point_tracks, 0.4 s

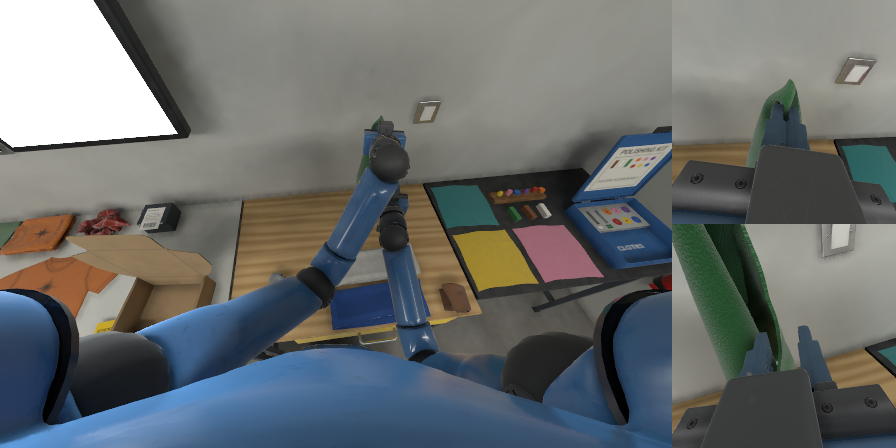R 172 -138 736, 8 -80 60, 100 6 -4, 30. L 121 -255 618, 7 -61 79, 100 7 -4, 4. Base. Head 0 56. Camera 1662, 0 -56 -83
0: (390.1, 208.6, 0.664)
1: (379.8, 180.5, 0.737)
2: (395.2, 181.4, 0.735)
10: (383.3, 145.0, 0.523)
11: (383.4, 130.7, 0.617)
12: (374.7, 130.3, 0.618)
base: (0.000, 0.000, 0.000)
head: (0.001, 0.977)

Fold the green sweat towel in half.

0: (389.5, 201.0, 0.683)
1: (379.4, 174.4, 0.757)
2: (394.5, 175.2, 0.754)
10: (383.4, 145.1, 0.523)
11: (382.9, 130.7, 0.617)
12: (375.2, 130.3, 0.618)
